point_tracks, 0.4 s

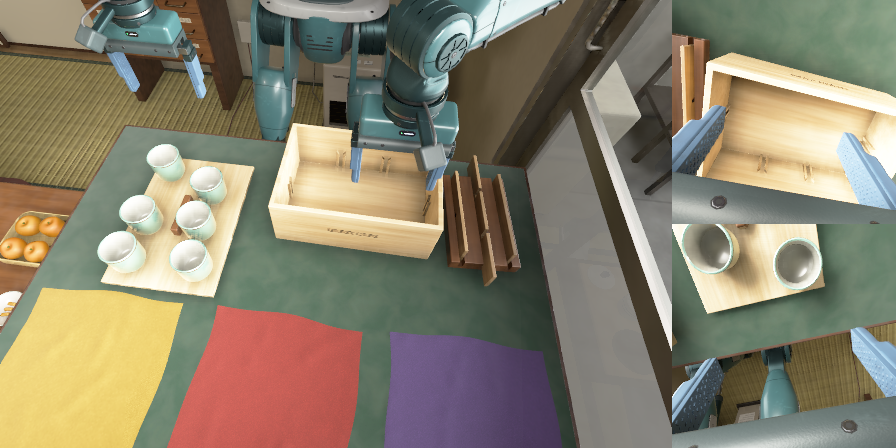R -294 -239 623, -2 52 85, -99 -12 5, 110. L 82 -68 514, -2 52 85, -99 -11 5, 96. Base. Camera 1342, 2 -52 -85
0: (133.5, 14.5, 0.521)
1: (201.8, 88.5, 0.620)
2: (128.9, 81.2, 0.626)
10: (408.9, 108.7, 0.412)
11: (352.0, 170.9, 0.517)
12: (433.2, 179.7, 0.511)
base: (0.000, 0.000, 0.000)

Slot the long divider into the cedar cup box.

0: (133.5, 14.3, 0.521)
1: (201.8, 88.3, 0.620)
2: (129.0, 81.0, 0.626)
10: (456.6, 115.7, 0.439)
11: (403.5, 174.8, 0.543)
12: (460.7, 180.4, 0.540)
